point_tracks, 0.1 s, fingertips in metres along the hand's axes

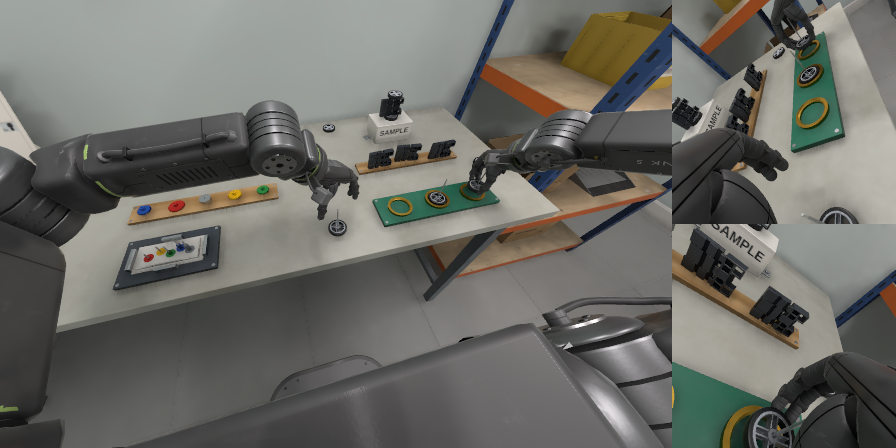R 351 -101 552, 0 61 79, 11 -79 61, 37, tips 14 12 105, 20 62 105, 5 62 105, -9 36 47, -18 35 43. L 4 -41 454, 0 61 79, -73 54 -42, 75, tips 12 5 105, 20 -83 106, 5 -83 105, -8 -34 55, -18 -33 50. Base. Camera 1223, 0 -60 -80
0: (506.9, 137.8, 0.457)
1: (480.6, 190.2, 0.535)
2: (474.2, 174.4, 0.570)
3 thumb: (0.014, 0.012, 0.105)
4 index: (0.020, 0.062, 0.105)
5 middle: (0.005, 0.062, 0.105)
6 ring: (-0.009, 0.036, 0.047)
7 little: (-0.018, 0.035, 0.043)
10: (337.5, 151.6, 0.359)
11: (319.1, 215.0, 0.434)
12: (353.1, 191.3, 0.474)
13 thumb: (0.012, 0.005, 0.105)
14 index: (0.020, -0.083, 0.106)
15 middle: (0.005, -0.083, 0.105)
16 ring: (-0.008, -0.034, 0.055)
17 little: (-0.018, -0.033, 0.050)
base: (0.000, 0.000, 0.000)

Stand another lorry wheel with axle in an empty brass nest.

0: (503.1, 143.1, 0.468)
1: (477.0, 191.5, 0.551)
2: (472.6, 180.0, 0.576)
3 thumb: (0.013, 0.024, 0.103)
4 index: (0.019, 0.056, 0.104)
5 middle: (0.005, 0.057, 0.103)
7 little: (-0.018, 0.034, 0.043)
10: (337.5, 151.6, 0.359)
11: (319.1, 215.0, 0.435)
12: (353.1, 191.4, 0.474)
14 index: (0.020, -0.082, 0.106)
15 middle: (0.005, -0.082, 0.105)
17 little: (-0.018, -0.033, 0.049)
